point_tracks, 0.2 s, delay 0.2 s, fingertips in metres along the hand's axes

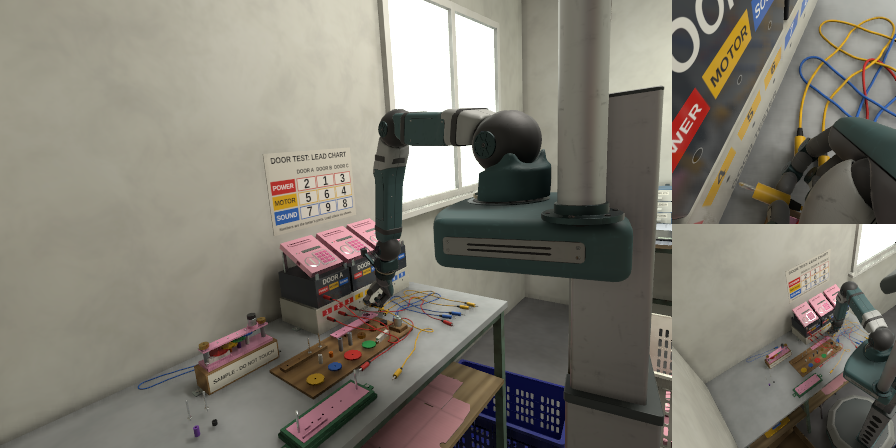R 110 279 1201, -58 81 12, 69 39 61, 0, tips 18 35 106, 21 56 108, 7 45 62. Camera 527, -10 -98 -18
0: (389.5, 278.4, 1.186)
1: (366.2, 306.0, 1.195)
2: (370.0, 307.6, 1.208)
3 thumb: (0.018, 0.035, 0.106)
4 index: (0.021, 0.056, 0.108)
5 middle: (0.007, 0.045, 0.062)

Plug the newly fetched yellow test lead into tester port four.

0: (386.3, 276.9, 1.197)
1: (363.8, 305.1, 1.203)
2: (367.6, 306.6, 1.215)
3 thumb: (0.019, 0.045, 0.101)
4 index: (0.021, 0.047, 0.103)
